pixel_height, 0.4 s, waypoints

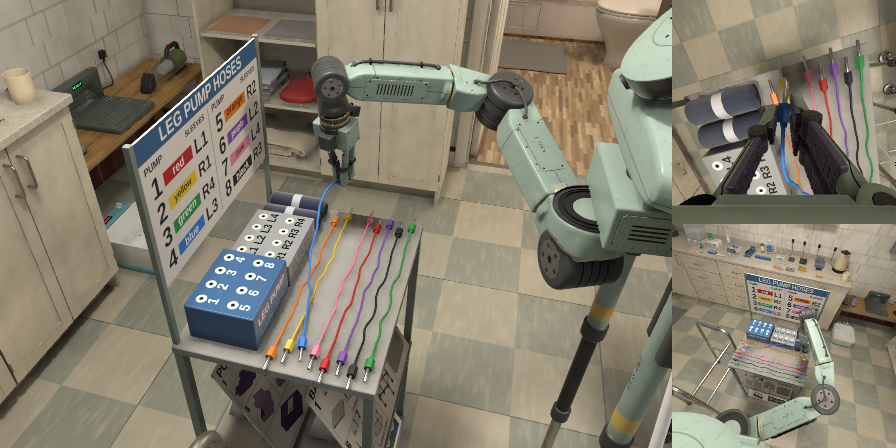R 8 709 1120, 10 98 15, 84 0 -53, 14. Camera 858, 0 60 80, 100 1 0

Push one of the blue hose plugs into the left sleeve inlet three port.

R331161182484520525493
